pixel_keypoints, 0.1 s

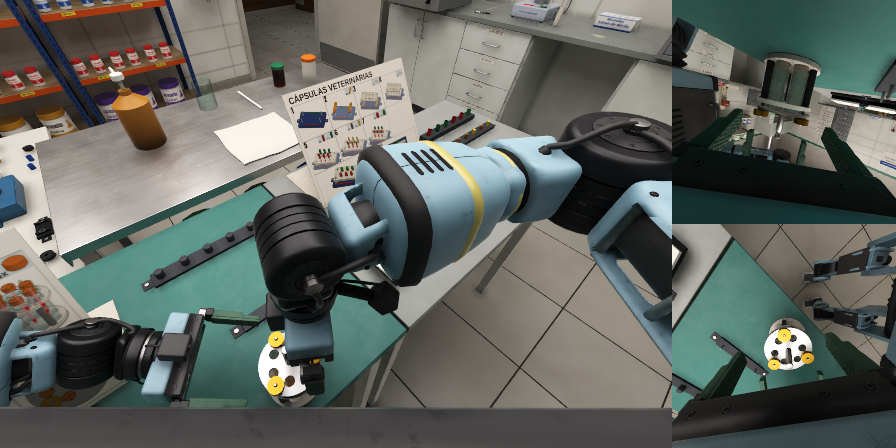R -33 161 404, 0 68 73, 13 72 -68, 110. L -138 208 446, 97 15 21, -3 -73 68, 110. Base. Head 0 47. Camera 562, 0 -68 -73

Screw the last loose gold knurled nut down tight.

R469607499470609499483748500 L328695506 B500500500
